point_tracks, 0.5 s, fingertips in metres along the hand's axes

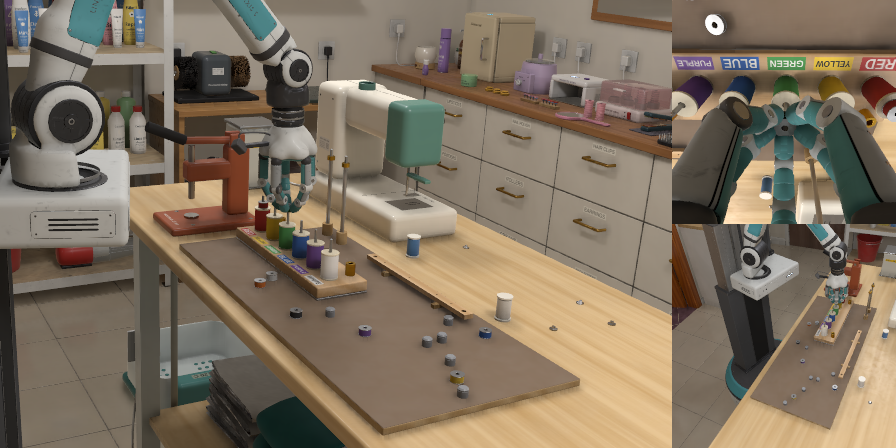R -89 -40 1694, -1 95 31, 42 -27 86, 15, tips 0 -14 146, 15 -4 146, 10 13 147, -9 12 148, -14 -5 147. Camera 1410, 5 -95 -31
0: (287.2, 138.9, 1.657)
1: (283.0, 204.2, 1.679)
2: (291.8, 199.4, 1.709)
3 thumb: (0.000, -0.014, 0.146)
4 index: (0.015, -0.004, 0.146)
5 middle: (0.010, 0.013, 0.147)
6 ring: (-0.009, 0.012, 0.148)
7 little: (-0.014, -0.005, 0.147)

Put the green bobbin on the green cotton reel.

0: (287.2, 145.4, 1.661)
1: (284.9, 209.5, 1.689)
2: (289.9, 206.7, 1.707)
3 thumb: (0.000, -0.007, 0.142)
4 index: (0.004, -0.002, 0.141)
5 middle: (0.000, 0.004, 0.140)
6 ring: (-0.001, 0.000, 0.140)
7 little: (-0.002, 0.001, 0.140)
